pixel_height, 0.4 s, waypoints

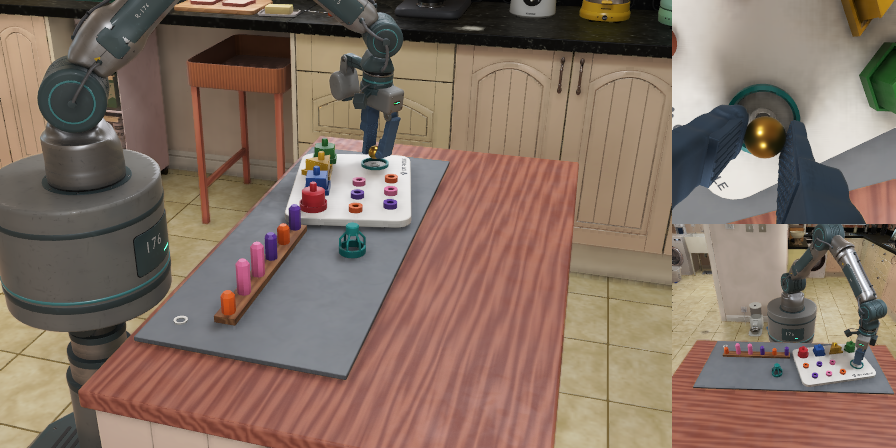R 73 607 1609, -7 99 8, -67 -11 73, 27. Base. Camera 669, 0 44 90, 100 0 0

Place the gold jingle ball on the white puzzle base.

R370148062500500500496 B500500500
